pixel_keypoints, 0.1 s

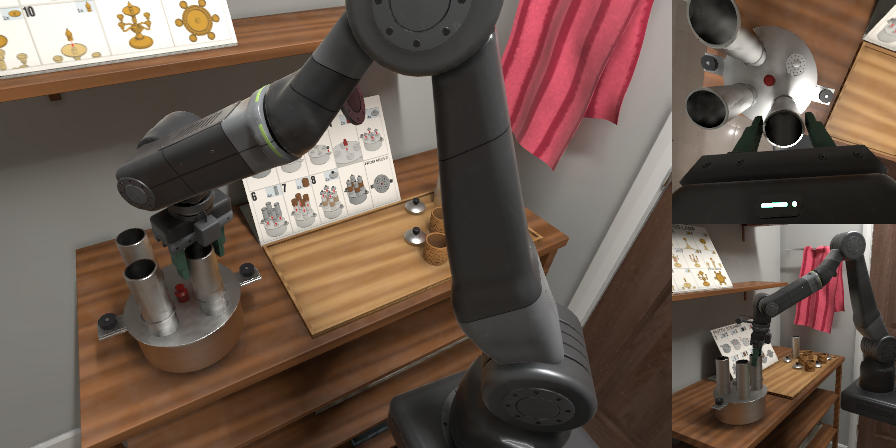R -226 60 693, -11 71 70, 65 -48 59, 60. Base. Camera 703, -1 -78 -63

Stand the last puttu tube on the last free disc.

R354465491 B500500500
